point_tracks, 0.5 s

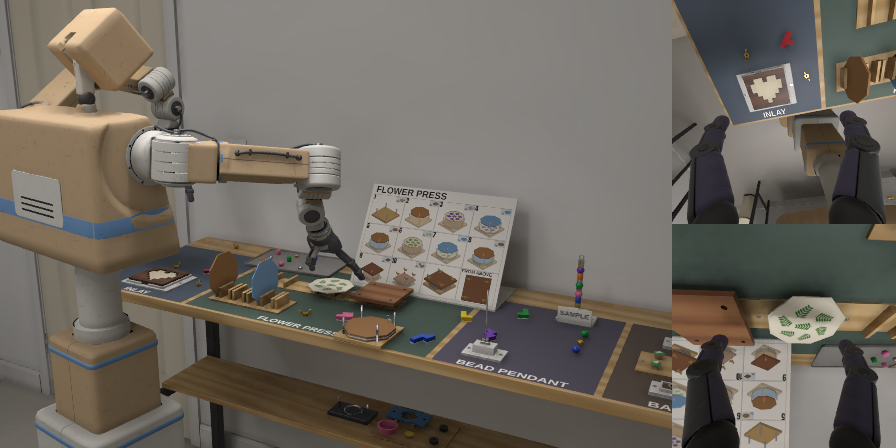R -1 125 1918, 26 70 67, -87 -13 48, 126, tips 0 -75 146, 0 74 147. L -451 -85 2010, 0 97 26, 78 16 -61, 126, tips 0 75 146, 0 -74 147. Base. Camera 692, -1 -97 -26
0: (322.3, 239.2, 1.838)
1: (359.1, 274.8, 1.883)
2: (311.0, 265.8, 1.953)
3: (0.000, -0.075, 0.146)
4: (0.000, 0.074, 0.147)
10: (169.4, 149.2, 1.979)
11: (189.4, 195.9, 1.965)
12: (155.5, 188.9, 2.054)
13: (0.000, 0.075, 0.146)
14: (0.000, -0.074, 0.147)
base: (0.000, 0.000, 0.000)

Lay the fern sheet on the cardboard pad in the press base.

0: (317.8, 240.1, 1.888)
1: (353.3, 275.9, 1.930)
2: (306.4, 267.3, 2.000)
4: (0.000, 0.073, 0.147)
10: (169.1, 149.2, 1.979)
11: (189.1, 195.9, 1.965)
12: (155.3, 188.9, 2.054)
